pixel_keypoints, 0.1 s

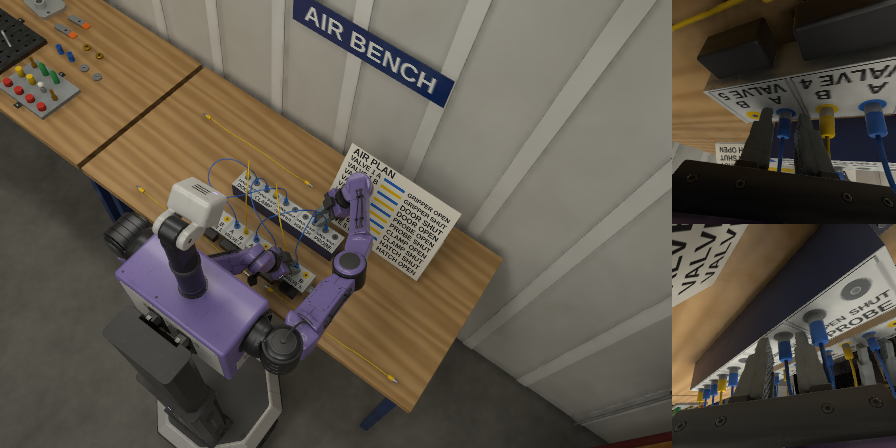R -58 -16 1789, -64 49 60, 26 87 -43, 26. L -138 140 1730, 45 19 87, -42 -82 39, 26. Base. Camera 1657, 11 -47 -87

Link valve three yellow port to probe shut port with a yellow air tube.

R505463499480482499484499499 L437556498 B500500500
